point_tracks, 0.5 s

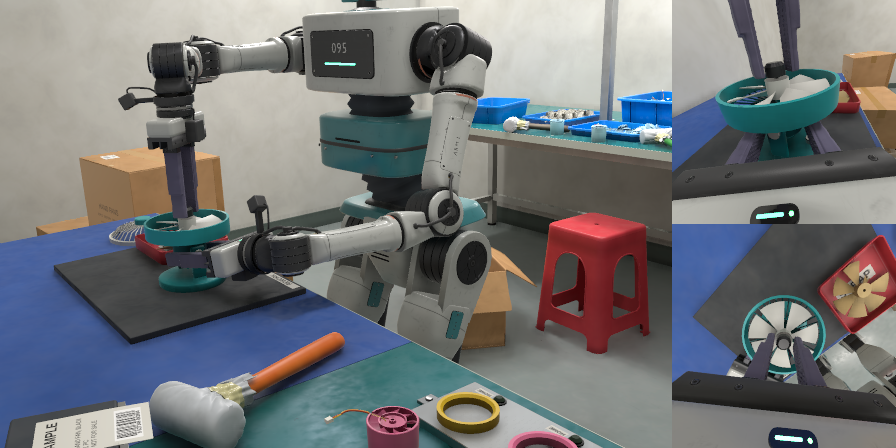R -271 -29 1293, 5 96 27, 27 -28 92, 33. L -273 55 1322, -78 3 63, 61 -25 76, 59. Base. Camera 463, -5 -96 -27
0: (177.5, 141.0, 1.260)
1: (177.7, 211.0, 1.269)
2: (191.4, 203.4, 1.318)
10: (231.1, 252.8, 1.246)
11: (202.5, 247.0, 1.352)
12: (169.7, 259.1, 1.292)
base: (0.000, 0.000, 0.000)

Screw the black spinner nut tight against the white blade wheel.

0: (177.4, 140.9, 1.259)
1: (193.1, 209.3, 1.274)
2: (176.0, 205.0, 1.310)
10: (230.9, 253.3, 1.246)
11: (200.5, 248.7, 1.348)
12: (171.7, 259.5, 1.296)
